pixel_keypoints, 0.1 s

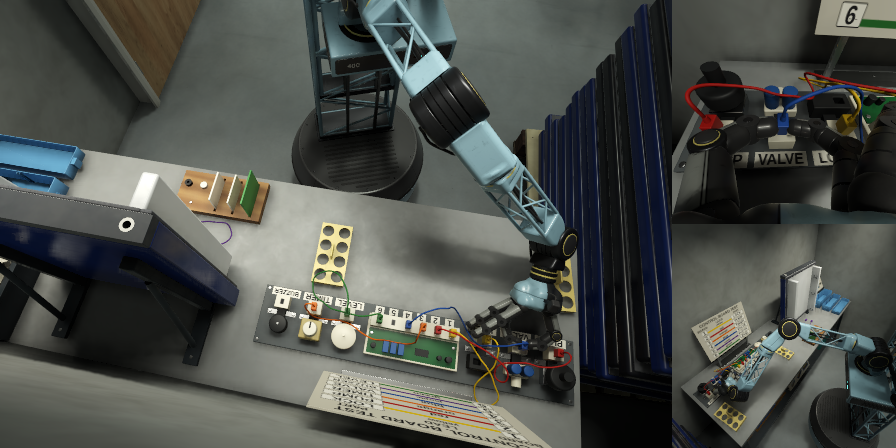R 470 308 1023, -22 97 13, -97 -23 10, 7, tips 0 -18 157, 30 124 157, 0 13 159, -30 127 155. Base. Camera 1140, -3 -37 -93

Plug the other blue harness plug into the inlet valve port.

R696615505686682505679679505t500518490i500502498m500473483 B500500500
